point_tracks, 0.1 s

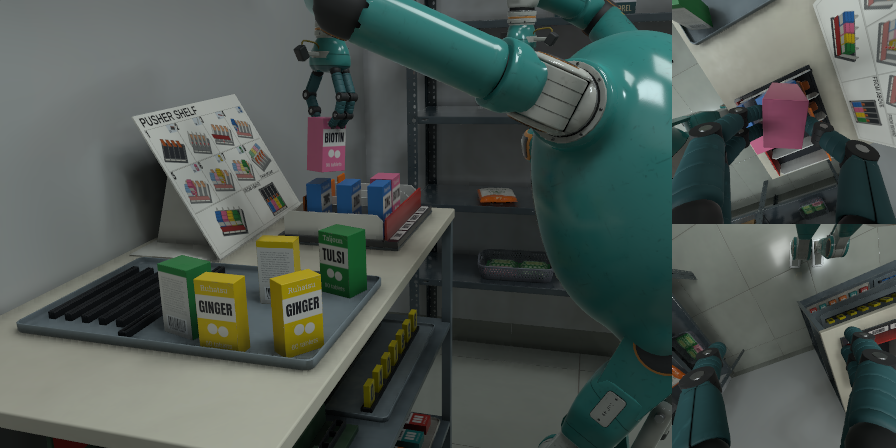R 405 -288 1546, 4 96 28, -64 24 -73, 126, tips 0 -75 146, 12 74 147, -12 74 147. L -17 -198 1316, -4 98 19, -68 -16 72, 40, tips 0 29 145, 12 -28 147, -12 -28 146. Base. Camera 400, -4 -96 -27
0: (520.2, 36.5, 1.513)
1: (532.7, 89.4, 1.599)
2: (503.1, 96.1, 1.493)
3: (0.000, -0.075, 0.146)
4: (0.012, 0.074, 0.147)
5: (-0.012, 0.074, 0.147)
10: (328.6, 52.3, 1.293)
11: (315.8, 117.0, 1.337)
12: (337.0, 118.8, 1.294)
13: (0.000, 0.029, 0.145)
14: (0.012, -0.028, 0.147)
15: (-0.012, -0.028, 0.146)
base: (0.000, 0.000, 0.000)

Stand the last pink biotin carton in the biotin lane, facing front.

0: (520.0, 37.0, 1.513)
1: (532.6, 90.0, 1.600)
2: (503.0, 96.6, 1.493)
10: (342.1, 52.0, 1.344)
11: (330.6, 115.1, 1.373)
12: (351.1, 115.5, 1.351)
13: (0.000, 0.017, 0.142)
14: (0.012, -0.019, 0.144)
15: (-0.012, -0.020, 0.144)
